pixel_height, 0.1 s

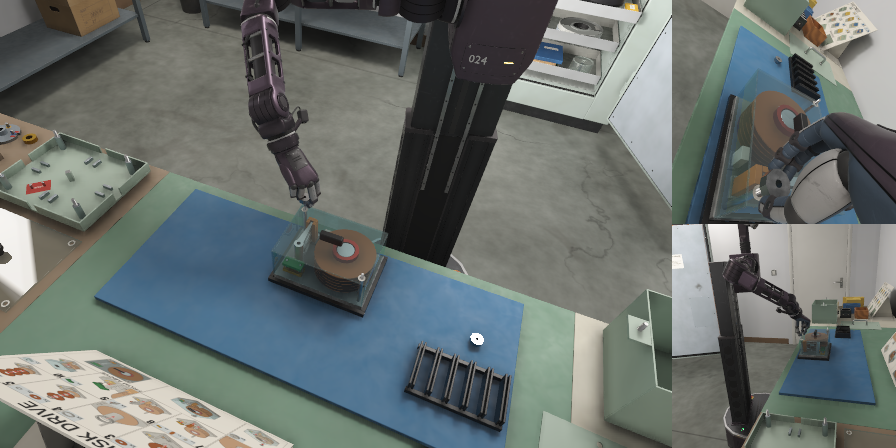R -33 649 655, 0 100 0, 65 0 -76, 19, tips 13 21 104, 20 53 106, 6 53 105, -9 36 47, -18 35 43. Base. Camera 799, 4 74 67, 100 -5 0

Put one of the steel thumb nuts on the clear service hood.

R304198148500500500485t501509498i499494498m500496498r500500500l500500500 B500500500
